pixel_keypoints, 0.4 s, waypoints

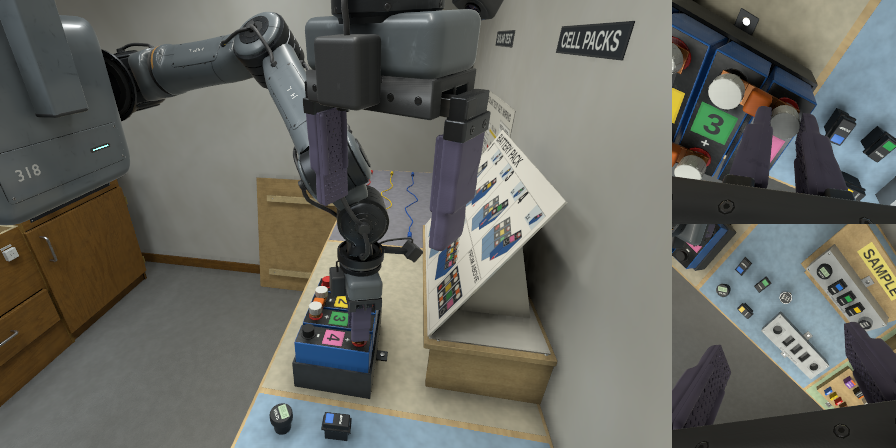R 35 -15 271, 5 86 50, 73 31 -61, 94. L 37 172 609, 0 89 45, 13 45 -88, 23. Base. Camera 563, -2 -89 -45

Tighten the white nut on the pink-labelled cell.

R550193499 L524562501516659515530644487 B500500500
